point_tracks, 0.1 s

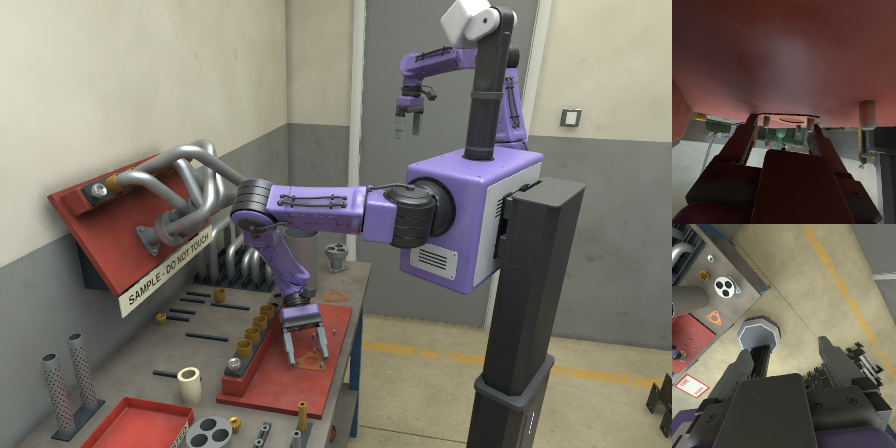R 245 -307 1515, -2 93 36, 66 -26 71, 94. L -67 320 1077, 23 86 -45, 95 -10 31, 72. Base. Camera 1523, 2 -93 -36
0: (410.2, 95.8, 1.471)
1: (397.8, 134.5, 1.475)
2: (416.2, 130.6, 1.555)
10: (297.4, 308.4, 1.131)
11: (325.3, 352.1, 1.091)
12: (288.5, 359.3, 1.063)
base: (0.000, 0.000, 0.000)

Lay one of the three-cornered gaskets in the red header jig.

0: (410.1, 95.8, 1.471)
1: (397.8, 134.5, 1.475)
2: (416.1, 130.6, 1.555)
10: (297.4, 308.4, 1.131)
11: (328.2, 351.5, 1.094)
12: (285.4, 359.9, 1.061)
base: (0.000, 0.000, 0.001)
